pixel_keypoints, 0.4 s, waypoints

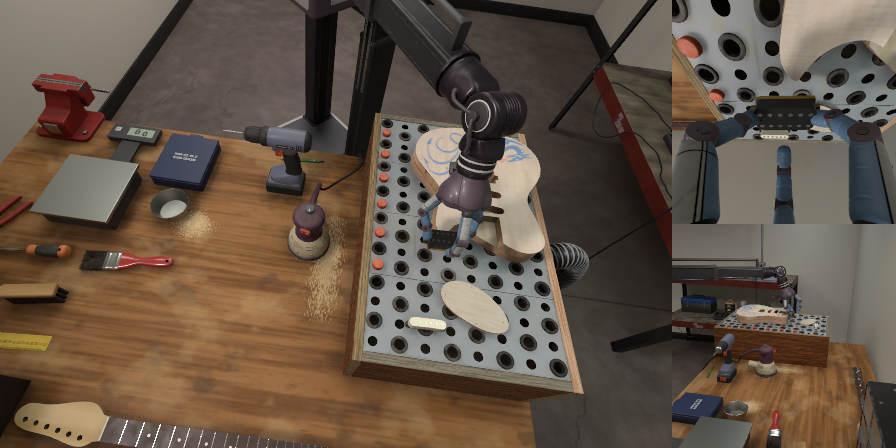R 216 35 666, -10 82 56, 83 38 -40, 55, tips 0 -39 147, 34 22 147, -24 14 144. Camera 855, 7 -52 -85

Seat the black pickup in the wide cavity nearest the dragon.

R661366622628436610655452624t500510498i491489497m500500500
